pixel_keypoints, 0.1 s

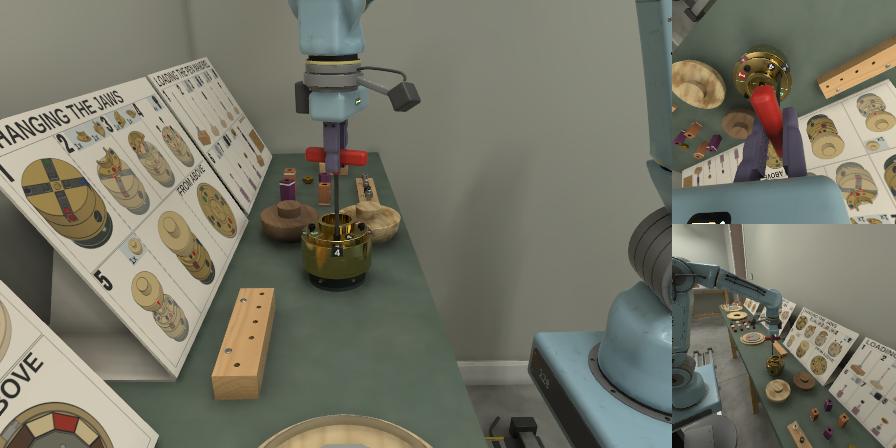R -2 -78 582, 1 92 40, -34 38 -86, 15. Camera 350, -1 -92 -40

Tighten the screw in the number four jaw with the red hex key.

R493254504500404489489408518
